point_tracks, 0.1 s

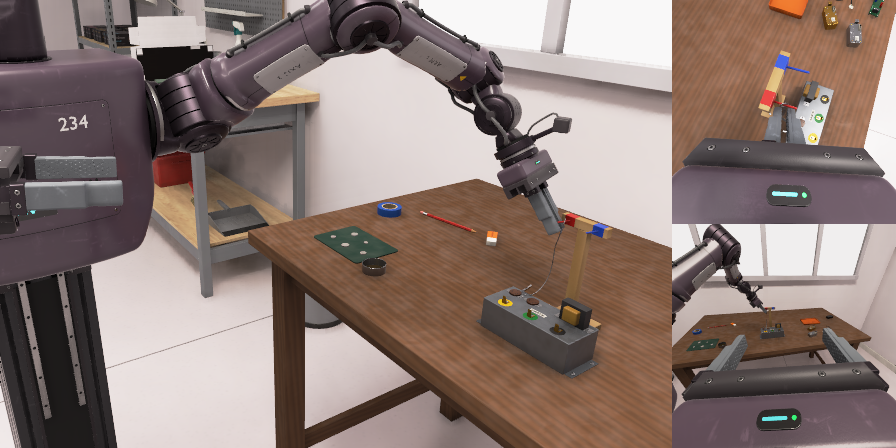R -216 -42 559, 93 -5 37, 37 27 -89, 110. L 363 2 992, 44 90 -2, -65 30 -70, 7. Camera 555, 2 -92 -38
0: (-44.0, 181.6, 0.514)
1: (102.8, 165.4, 0.616)
2: (107.1, 193.5, 0.501)
10: (520.5, 159.9, 0.995)
11: (549.7, 226.7, 0.982)
12: (556.0, 221.8, 1.002)

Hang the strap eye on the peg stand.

0: (-43.6, 181.8, 0.514)
1: (103.1, 165.4, 0.617)
2: (107.4, 193.4, 0.501)
10: (513.9, 150.5, 0.994)
11: (542.9, 217.3, 0.982)
12: (549.7, 212.2, 1.002)
